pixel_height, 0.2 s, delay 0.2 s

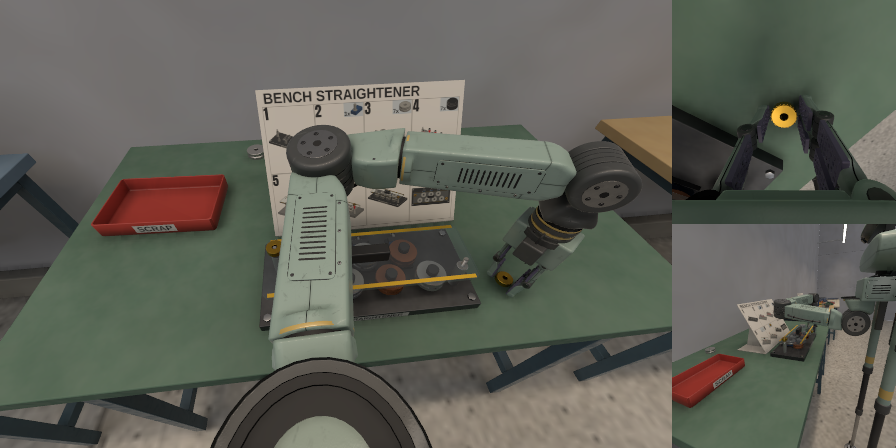R 332 472 280, 0 100 0, 65 0 -76, 36. Base. Head -7 49. Camera 494, 0 75 66, 100 0 0

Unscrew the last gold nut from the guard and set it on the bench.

R508272033500499500504 B500500500
